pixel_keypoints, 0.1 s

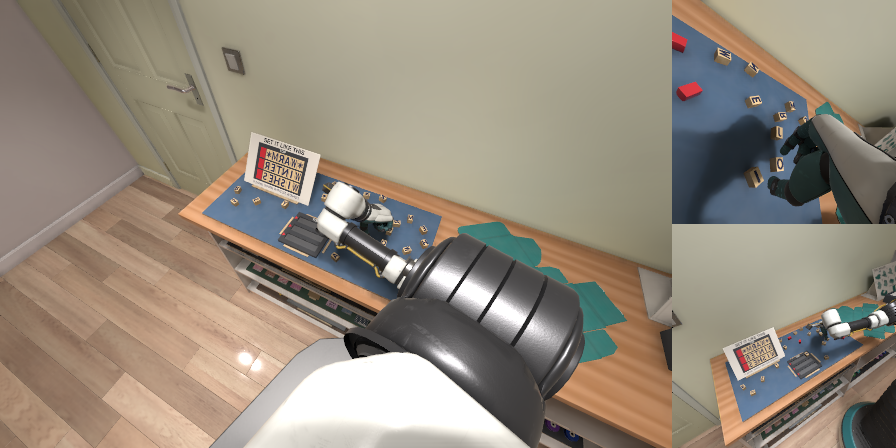R 118 27 810, 12 73 68, 80 -47 36, 19, tips 15 23 125, 15 70 125, 7 44 73, -10 41 64, -22 40 58. Base. Head -47 52. Camera 726, 0 -61 -79

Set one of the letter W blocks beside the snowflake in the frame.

R556474480548520492556515486t500499500i500500500m500500500r500500501l501500502 B500500500
